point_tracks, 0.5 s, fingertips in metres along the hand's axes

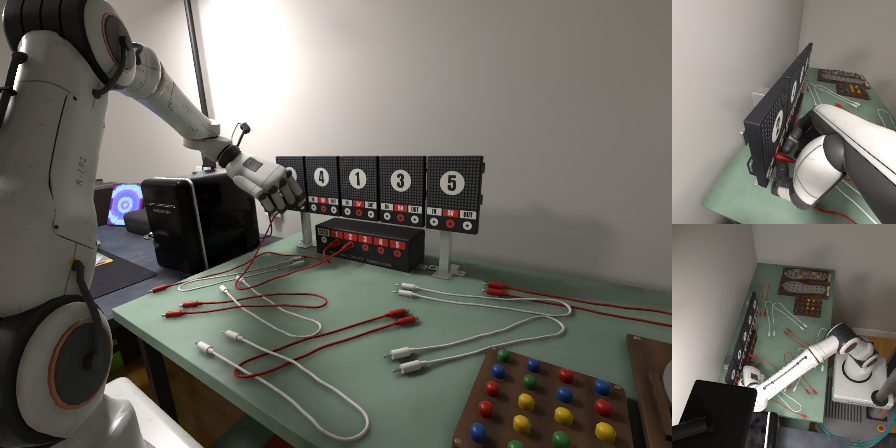R -126 -41 892, 34 70 63, 80 13 -58, 5, tips 24 47 155, 25 86 157, 9 61 104, -14 58 90, -31 55 83. Base. Camera 1097, -6 -96 -28
0: (268.8, 173.6, 0.817)
1: (286.0, 207.7, 0.899)
2: (292.6, 208.6, 0.885)
3 thumb: (0.024, 0.047, 0.155)
4 index: (0.025, 0.086, 0.157)
5 middle: (0.009, 0.061, 0.104)
6 ring: (-0.014, 0.058, 0.090)
7 little: (-0.031, 0.055, 0.083)
base: (0.000, 0.000, 0.000)

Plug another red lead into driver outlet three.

0: (256.6, 163.9, 0.779)
1: (275.2, 200.6, 0.862)
2: (282.2, 201.2, 0.848)
3 thumb: (0.024, 0.048, 0.154)
5 middle: (0.008, 0.062, 0.105)
6 ring: (-0.014, 0.058, 0.093)
7 little: (-0.030, 0.055, 0.085)
